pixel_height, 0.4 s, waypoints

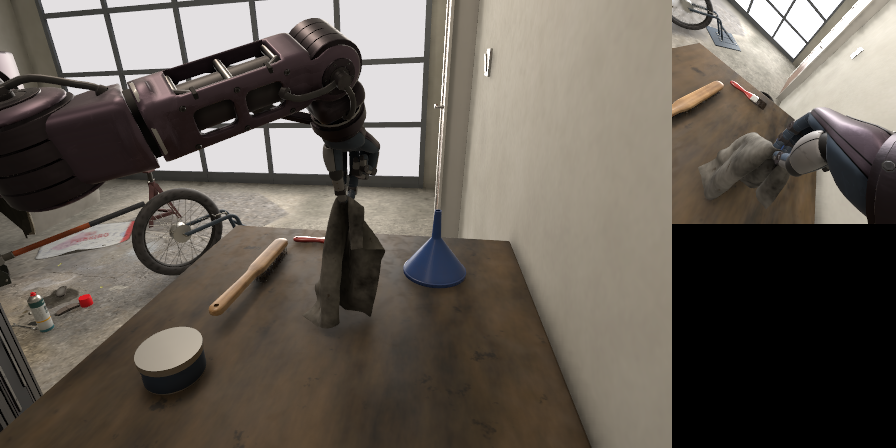R 4 180 510, 0 100 0, 32 0 95, 0, tips 13 36 102, 19 48 104, 5 46 104, -8 36 47, -18 35 43. Camera 381, -2 40 92, 100 4 0

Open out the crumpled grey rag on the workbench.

R343189211500496499500t500503499i500499500m500499499r500500500l500500500
